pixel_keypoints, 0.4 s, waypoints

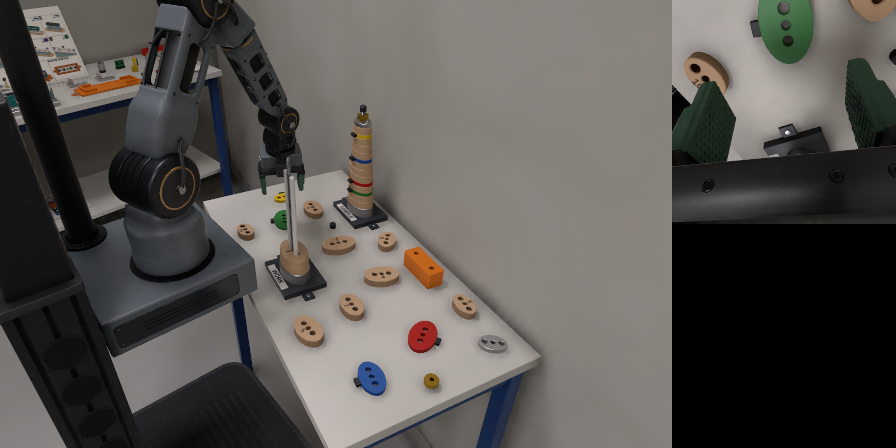R -135 -98 1221, -3 75 66, 98 -12 18, 80. Base. Camera 723, 0 -83 -56

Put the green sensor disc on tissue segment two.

R442415572426477560464472557
